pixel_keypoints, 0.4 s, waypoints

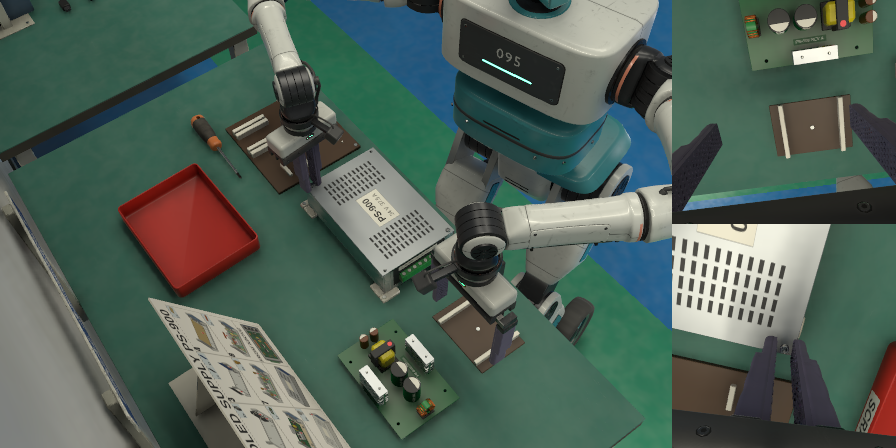R -50 -83 1517, 8 58 81, -76 56 -33, 15. L 209 157 1219, 8 57 82, -56 -65 51, 128. Base. Camera 1267, -8 -58 -81

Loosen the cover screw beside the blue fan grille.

R467376500478432498469439503 L635589500
